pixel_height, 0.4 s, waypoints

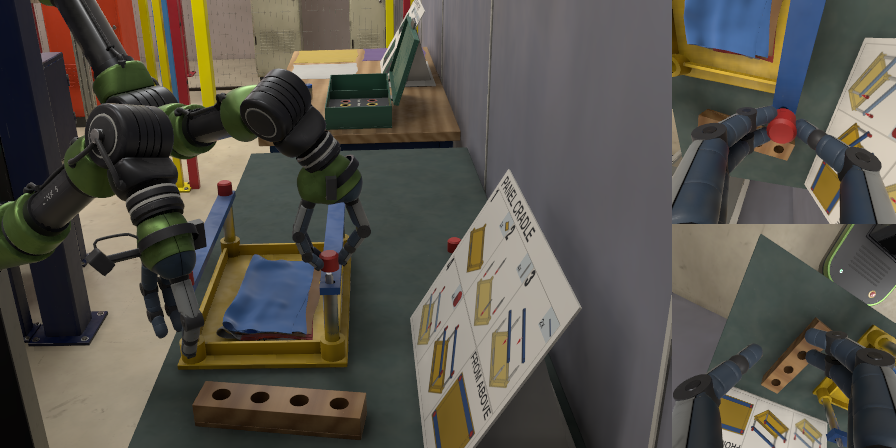R -204 471 773, 0 100 0, -54 0 84, 41, tips 0 -30 145, 12 29 147, -12 29 146. L -28 488 998, -3 100 -3, 100 4 7, 16, tips 0 17 144, 12 -15 146, -12 -17 146. Base. Camera 668, -2 40 92, 100 4 0

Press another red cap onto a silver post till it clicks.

R178332197500500500501t500500500i500500500m500500500 L329258176497500503485t500479492i500519492m500520491
